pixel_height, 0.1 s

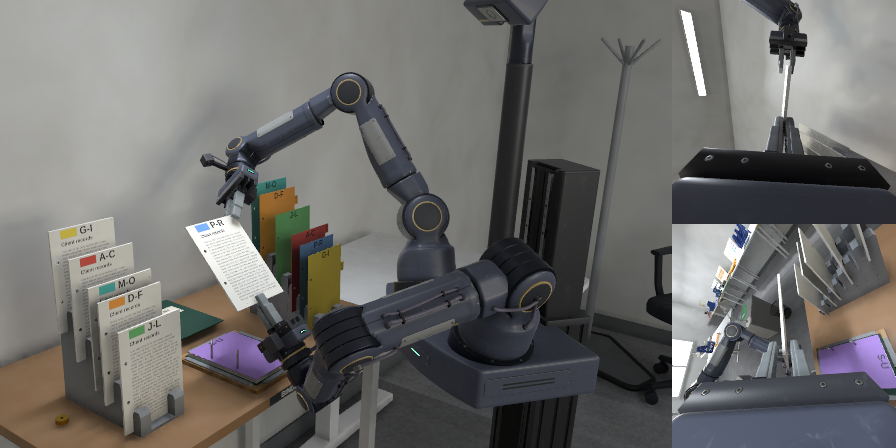R -218 396 1443, 1 50 -87, -58 71 40, 18. L -140 538 1304, -58 -71 40, -59 70 39, 3. Base. Camera 746, 1 27 96, 100 -4 0

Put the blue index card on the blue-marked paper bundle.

R232212356500500500500 L260302202499500499497 B500500500
